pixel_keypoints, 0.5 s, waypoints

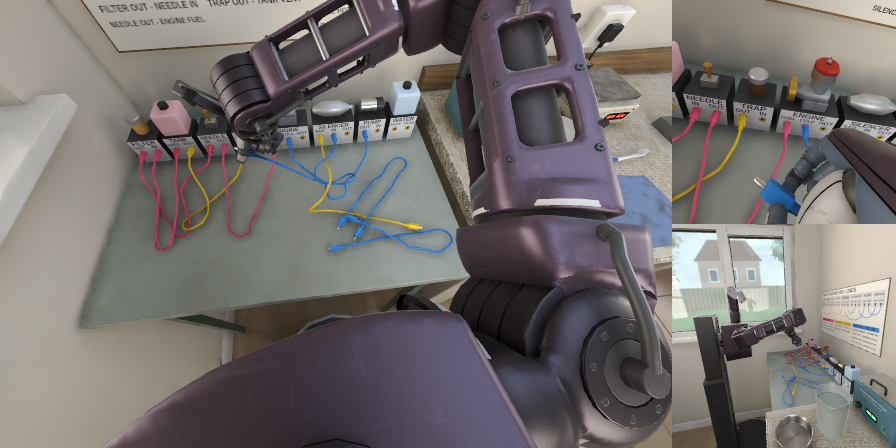R -169 -128 467, -44 55 72, 21 -71 67, 1, tips 17 29 90, 15 48 91, 6 38 53, -9 36 47, -18 35 42. Base. Head -19 62. Camera 525, 0 -47 -88

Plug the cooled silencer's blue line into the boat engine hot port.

R464292607436361593441361584t501514493i503485490m500500499r500501499l500500500 B500500500 E501500
